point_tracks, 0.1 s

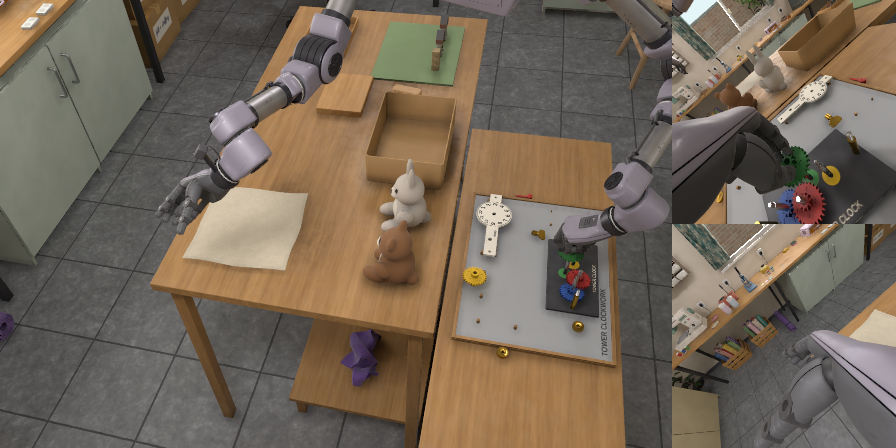R -335 -5 1317, -52 85 -6, -52 -25 82, 96, tips 15 -12 123, 26 105 124, 5 106 125, -16 106 122, -40 102 103. L 557 57 1507, 6 65 75, 91 27 -31, 10, tips 15 -35 124, 22 -61 125, 5 -58 125, -12 -43 56, -28 -40 51. Base. Camera 1305, -6 -67 -74
0: (202.5, 170.8, 1.325)
1: (180.5, 227.9, 1.270)
2: (163.0, 213.7, 1.365)
3: (0.015, -0.012, 0.123)
4: (0.026, 0.105, 0.124)
5: (0.005, 0.106, 0.125)
6: (-0.016, 0.106, 0.122)
7: (-0.040, 0.102, 0.103)
10: (584.1, 213.3, 1.417)
11: (578.9, 249.1, 1.503)
12: (565.9, 245.6, 1.512)
13: (0.015, -0.035, 0.124)
14: (0.022, -0.061, 0.125)
15: (0.005, -0.058, 0.125)
16: (-0.012, -0.043, 0.056)
17: (-0.028, -0.040, 0.051)
base: (0.000, 0.000, 0.000)

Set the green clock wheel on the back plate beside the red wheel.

0: (202.4, 170.8, 1.325)
1: (180.5, 227.8, 1.270)
2: (162.9, 213.7, 1.365)
10: (584.0, 215.1, 1.418)
11: (576.6, 249.8, 1.506)
12: (567.8, 247.4, 1.512)
13: (0.017, -0.051, 0.118)
14: (0.021, -0.051, 0.122)
15: (0.005, -0.050, 0.122)
